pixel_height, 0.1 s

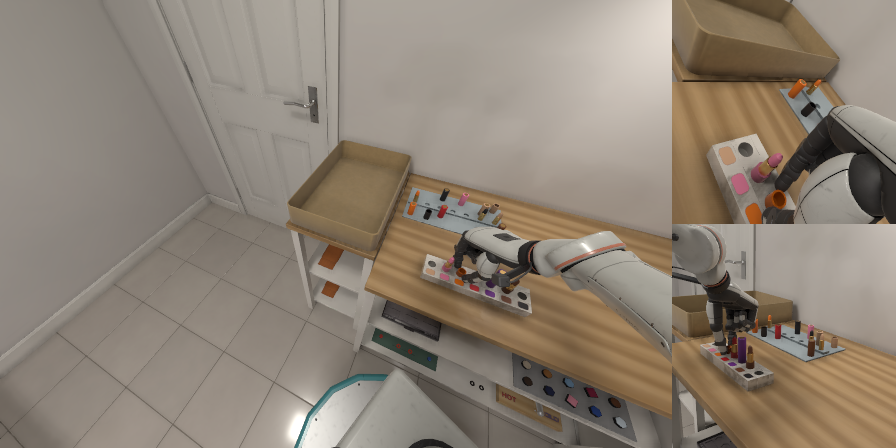R 353 559 323, 0 100 2, -16 -2 99, 10, tips 22 44 176, 22 87 178, 9 64 89, -15 61 79, -31 59 72. Base. Camera 611, 0 75 66, 100 0 0

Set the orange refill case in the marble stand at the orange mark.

R463268057500500500511t500491500i499510500m500498507r500498506l501497505 B500500500
